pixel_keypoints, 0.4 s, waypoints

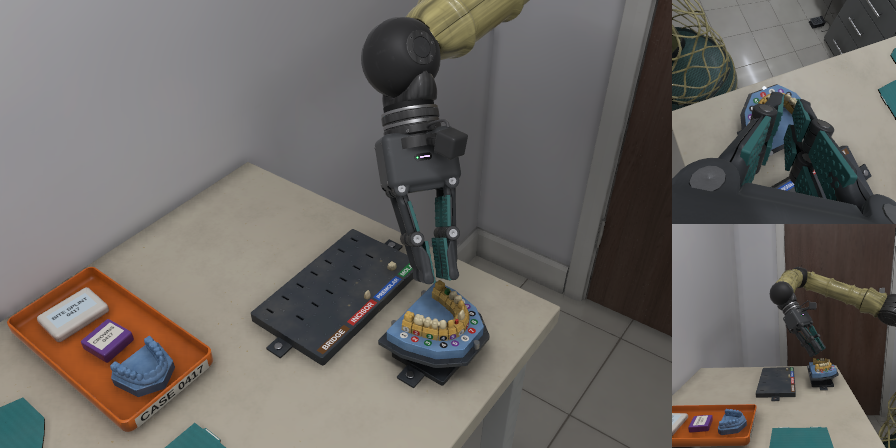R 108 45 758, 16 99 1, -98 16 -12, 13. Base. Camera 635, -6 -77 -63

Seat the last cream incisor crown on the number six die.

R565383535566541527538535542 B500500500
